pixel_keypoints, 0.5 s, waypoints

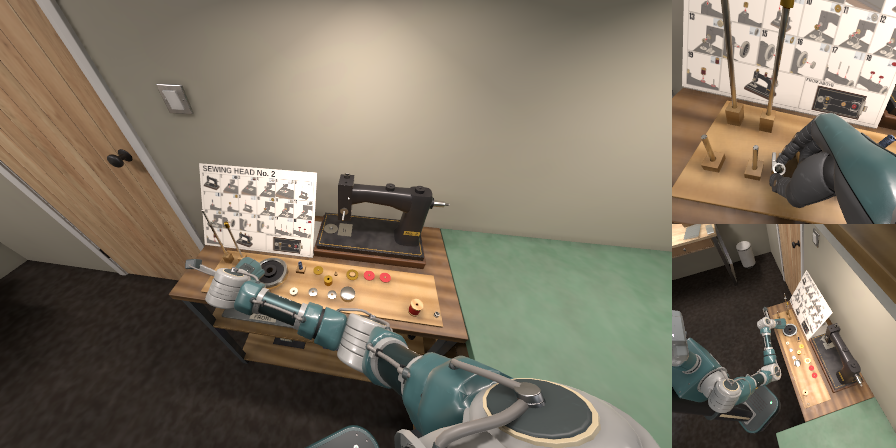R -299 174 709, -40 56 72, 32 -66 68, 3, tips 15 33 124, 16 59 125, 6 44 64, -10 42 57, -22 41 51. Base. Head -21 44. Camera 654, 0 -72 -69

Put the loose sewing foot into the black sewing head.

R409544461404574470406568461t501508498i501493498m500501498r499501500l500500500 B500500500
